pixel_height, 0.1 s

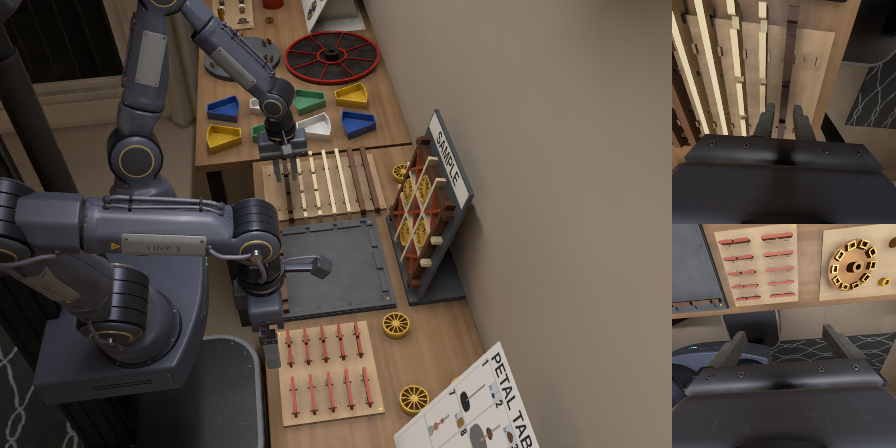R -128 834 585, 0 100 0, 13 0 -99, 110. L -152 1020 1163, 0 100 1, -99 0 -14, 26. Base. Camera 1073, -2 72 70, 100 3 0

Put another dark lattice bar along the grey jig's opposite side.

R270328238500500500500 L285175049500500500500 B500500500
